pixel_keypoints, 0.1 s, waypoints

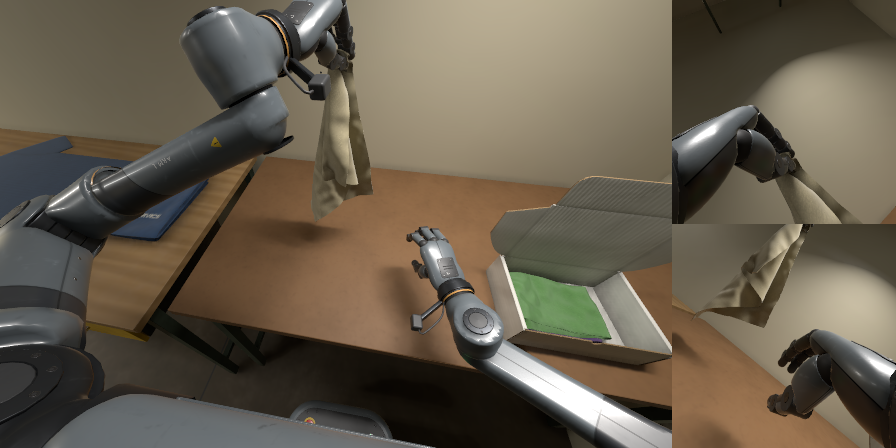R 194 67 595, -9 -5 99, -9 -99 -6, 45, tips 17 16 124, 26 77 125, 6 78 125, -15 78 121. L 15 -280 398, 40 -10 91, -31 92 24, 0, tips 16 -34 124, 24 -49 124, 6 -52 127, -13 -48 121. Base. Head 9 49. Camera 627, 0 -66 -75

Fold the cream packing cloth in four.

R602554502577561502576517501t500500500i500500500r500500500 L460137407501233432505211430t503477492i499511496m500509495r500500500 E503500
